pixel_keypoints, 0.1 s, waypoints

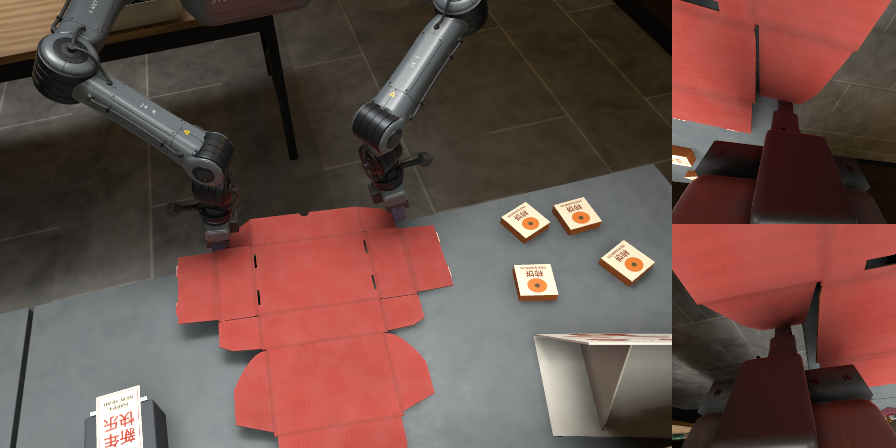R -262 61 1269, -10 65 75, 19 76 -63, 0. L 143 -21 1286, 26 58 77, -19 -75 63, 0. Base. Camera 1861, -8 -63 -78

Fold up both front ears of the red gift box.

R372492496376538497376552494 L546430507553474509557487506 B501500500
